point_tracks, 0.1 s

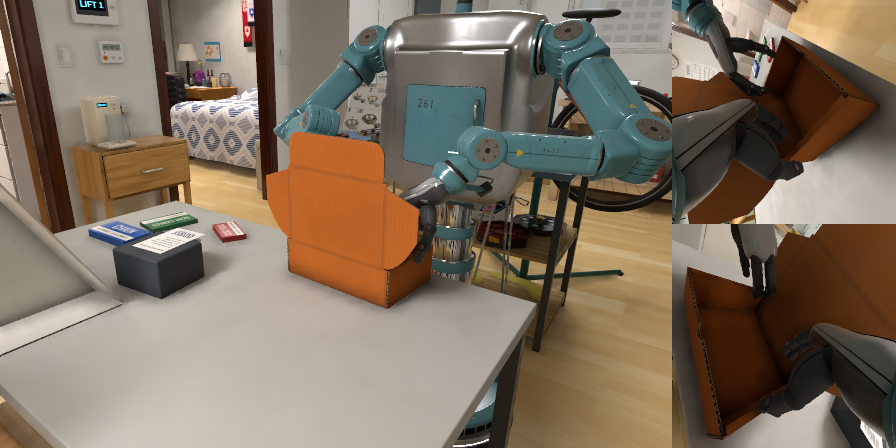R -23 3 957, 0 95 30, -4 30 -95, 76, tips 14 1 124, 21 91 126, 4 92 125. L 117 51 825, -21 97 -9, 87 14 -46, 43, tips 15 -18 125, 21 -76 126, 4 -76 125. Base. Camera 415, 1 -94 -34
0: (323.4, 166.0, 0.921)
1: (325.0, 217.4, 1.003)
2: (321.9, 231.8, 0.911)
3: (0.014, 0.001, 0.124)
4: (0.021, 0.091, 0.126)
5: (0.004, 0.092, 0.125)
10: (414.4, 185.8, 0.835)
11: (418.6, 255.1, 0.810)
12: (384.8, 248.9, 0.839)
13: (0.015, -0.018, 0.125)
14: (0.021, -0.076, 0.126)
15: (0.004, -0.076, 0.125)
base: (0.000, 0.000, 0.000)

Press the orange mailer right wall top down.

0: (323.3, 156.1, 0.918)
1: (324.9, 209.2, 0.997)
2: (321.7, 221.7, 0.908)
3: (0.016, 0.004, 0.124)
10: (414.2, 185.9, 0.835)
11: (418.4, 255.2, 0.809)
12: (384.4, 249.0, 0.839)
